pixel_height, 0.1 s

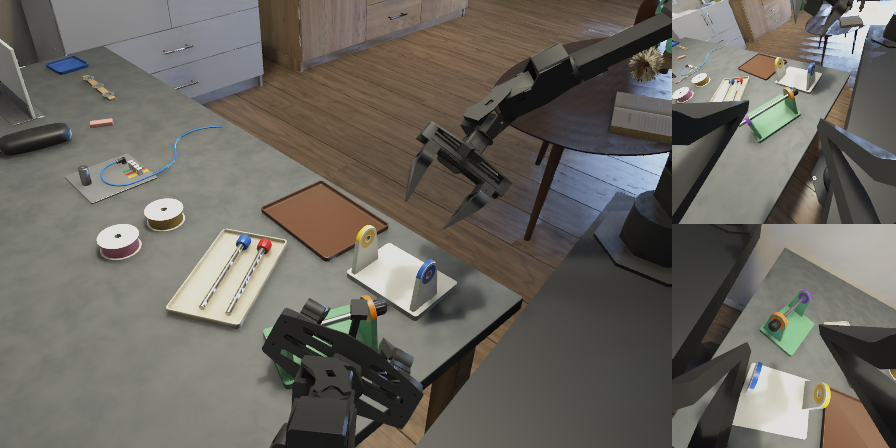R 135 500 708, -59 56 -58, -80 -51 32, 66. L 18 479 447, 11 47 88, 87 38 -31, 66. Camera 697, 0 60 80, 100 0 0

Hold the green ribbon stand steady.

R407222186530474516500 L372326199495503530500
